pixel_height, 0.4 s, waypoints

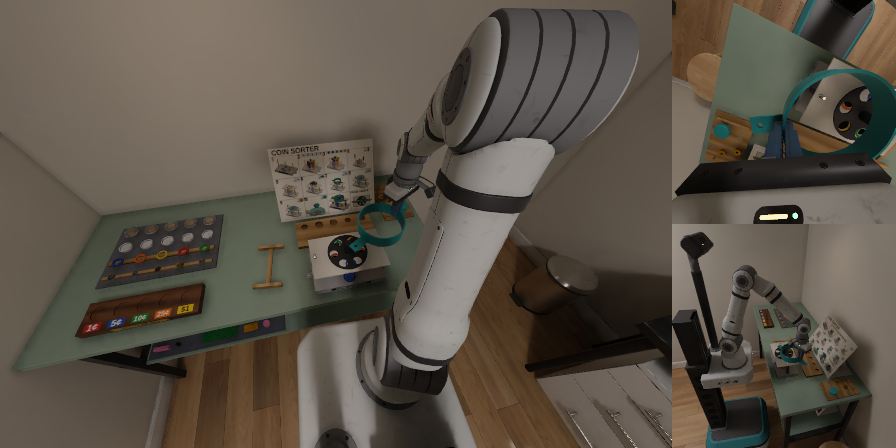R 192 527 489, 1 100 0, -76 1 -65, 3. Base. Camera 748, 0 77 64, 100 0 0

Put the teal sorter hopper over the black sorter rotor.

R376224220499541500497 B500500500
